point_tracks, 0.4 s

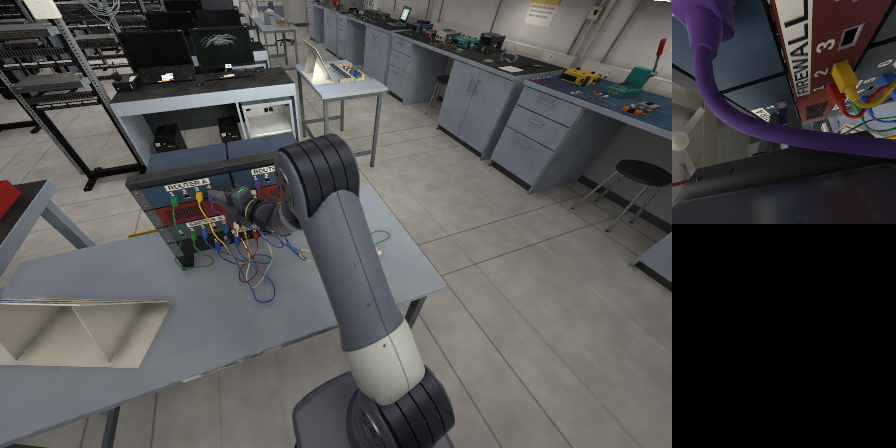R -340 -77 731, -90 -31 30, 0 70 71, 12. Base. Head -20 45. Camera 753, 0 -71 -71
0: (248.6, 208.0, 0.695)
1: (212.6, 191.3, 0.720)
2: (216.3, 200.0, 0.743)
base: (0.000, 0.000, 0.000)
head: (-0.351, 0.785)

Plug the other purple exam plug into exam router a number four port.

0: (248.0, 205.6, 0.701)
1: (213.0, 190.7, 0.730)
2: (215.4, 196.3, 0.744)
